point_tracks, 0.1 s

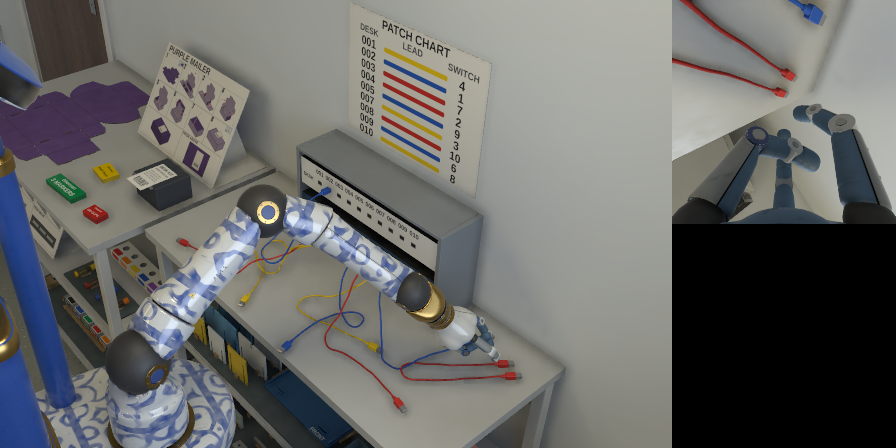R 310 264 1679, 66 54 52, 73 -60 -31, 31, tips 0 28 102, 18 11 147, -19 11 147. Base. Camera 1291, 0 -80 -59
0: (450.9, 323.4, 1.617)
1: (475.6, 358.0, 1.687)
2: (495.2, 344.3, 1.671)
3: (0.000, 0.028, 0.102)
4: (0.018, 0.011, 0.147)
5: (-0.019, 0.011, 0.147)
base: (0.000, 0.000, 0.000)

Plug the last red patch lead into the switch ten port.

0: (468.7, 326.8, 1.634)
1: (492.0, 363.0, 1.701)
2: (512.0, 350.6, 1.684)
